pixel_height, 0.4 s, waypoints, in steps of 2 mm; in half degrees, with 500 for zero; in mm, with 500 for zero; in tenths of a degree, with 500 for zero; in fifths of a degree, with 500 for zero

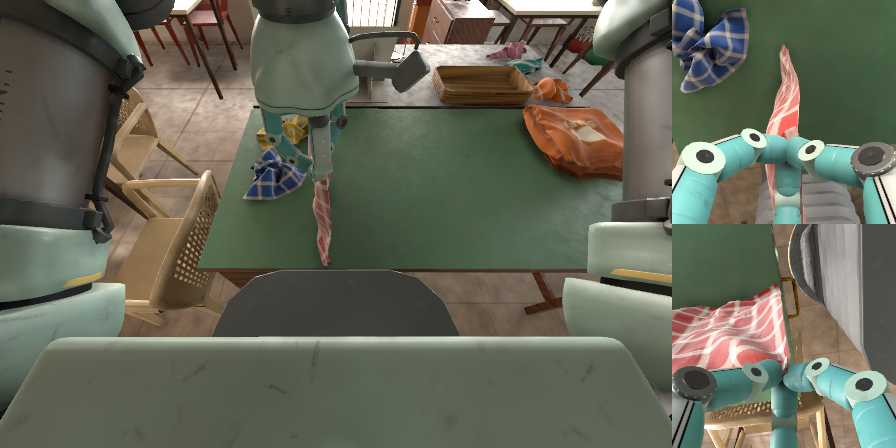R -27 203 213, 0 100 0, -65 0 -76, 0, tips 0 -9 143, 5 5 142, -5 3 142. L -28 200 496, 0 100 0, 91 0 42, 0, tips 0 8 142, 7 0 141, -8 -2 142. Base. Head 0 58. Camera 1388, 0 85 53, 100 0 0

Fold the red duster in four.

R348189573500500500525t500522485i474483476m526485477 L343082575500500500522t500481486i474512478m528513478 B500500500 E499499
